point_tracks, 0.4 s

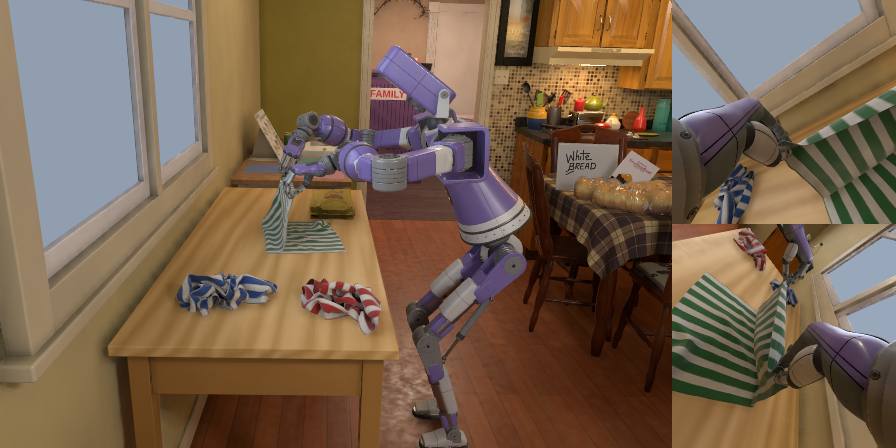R -180 -188 2082, -36 89 28, -17 23 -96, 0, tips 15 39 125, 21 53 126, 3 48 126, -13 47 121. L -142 -97 1794, -44 86 26, 89 39 24, 0, tips 15 -44 123, 21 -56 125, 4 -54 124, -12 -51 122. Base. Camera 1450, 2 -95 -30
0: (297.7, 142.9, 2.049)
1: (287.6, 172.3, 2.092)
2: (286.2, 173.1, 2.073)
3: (0.015, 0.039, 0.125)
4: (0.021, 0.053, 0.126)
5: (0.003, 0.048, 0.126)
6: (-0.013, 0.047, 0.121)
10: (306.9, 160.1, 1.763)
11: (293.8, 194.3, 1.796)
12: (288.1, 191.8, 1.792)
13: (0.015, -0.044, 0.123)
14: (0.021, -0.056, 0.125)
15: (0.004, -0.054, 0.124)
16: (-0.012, -0.051, 0.122)
base: (0.000, 0.000, 0.000)

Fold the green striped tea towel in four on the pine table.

0: (309.8, 150.2, 2.063)
1: (300.0, 179.5, 2.105)
2: (298.5, 180.2, 2.086)
3: (0.017, 0.061, 0.117)
4: (0.020, 0.039, 0.120)
5: (0.005, 0.041, 0.122)
10: (322.8, 170.3, 1.778)
11: (308.3, 203.6, 1.811)
12: (302.9, 201.0, 1.806)
13: (0.017, -0.054, 0.118)
14: (0.020, -0.046, 0.121)
15: (0.005, -0.051, 0.123)
16: (-0.012, -0.052, 0.122)
